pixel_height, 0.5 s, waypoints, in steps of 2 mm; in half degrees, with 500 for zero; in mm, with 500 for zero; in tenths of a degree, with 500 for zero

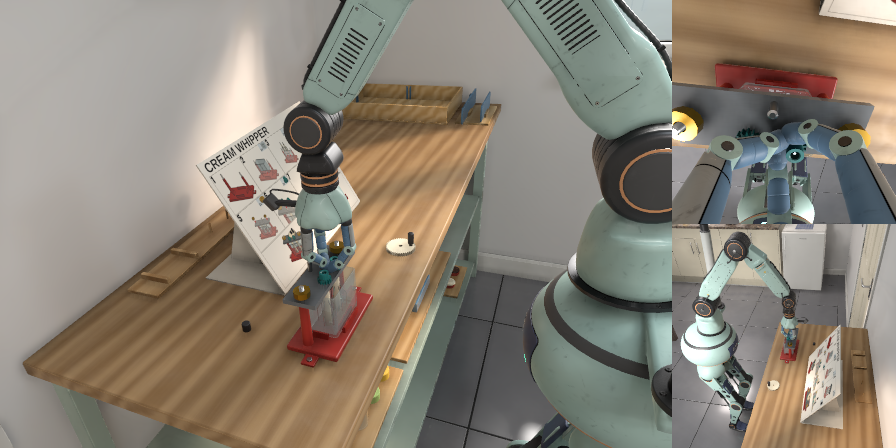R -46 481 721, 1 100 1, 72 -1 69, 0, tips 0 -3 143, 10 0 143, -7 -3 142. Base. Camera 1421, -3 49 87, 100 7 0

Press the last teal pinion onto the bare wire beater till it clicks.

R329261472500500500500t500505497i485497494m515498495 B500500500
